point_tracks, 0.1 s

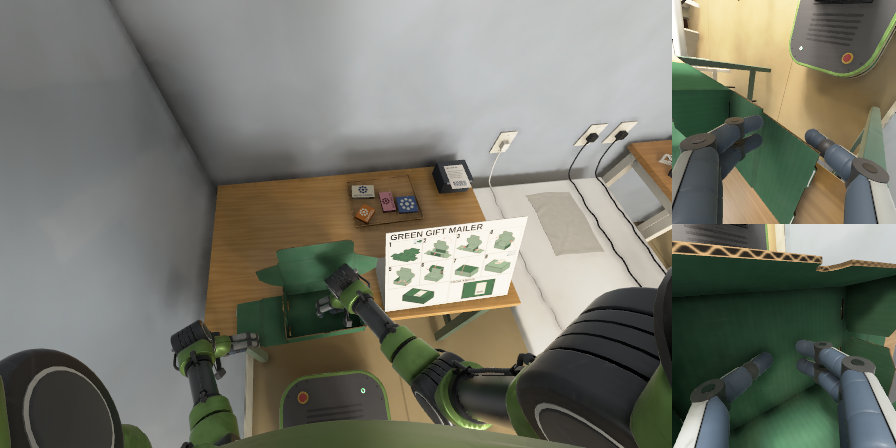R -27 279 992, -48 53 70, -86 -14 -48, 25, tips 0 -21 145, 12 21 146, -12 21 147. L -269 375 956, 60 24 76, -74 52 42, 45, tips 0 32 145, 12 -31 146, -12 -31 147. Base. Camera 1023, 0 -51 -86
0: (345.1, 296.4, 0.908)
1: (332.5, 310.2, 1.003)
2: (320.2, 310.1, 0.981)
3: (0.000, -0.021, 0.145)
4: (0.012, 0.021, 0.146)
5: (-0.012, 0.021, 0.147)
10: (212.9, 346.7, 0.864)
11: (241.4, 348.0, 0.969)
12: (254.6, 340.5, 0.942)
13: (0.000, 0.032, 0.145)
14: (0.012, -0.031, 0.146)
15: (-0.012, -0.031, 0.147)
base: (0.000, 0.000, 0.000)

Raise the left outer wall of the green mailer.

0: (345.9, 297.8, 0.917)
1: (337.3, 311.7, 1.018)
2: (316.8, 311.6, 0.982)
3: (0.000, -0.052, 0.148)
4: (0.012, 0.020, 0.146)
10: (212.2, 345.9, 0.860)
11: (240.7, 347.3, 0.966)
12: (254.4, 339.5, 0.937)
13: (0.000, 0.035, 0.146)
14: (0.012, -0.034, 0.147)
15: (-0.012, -0.034, 0.147)
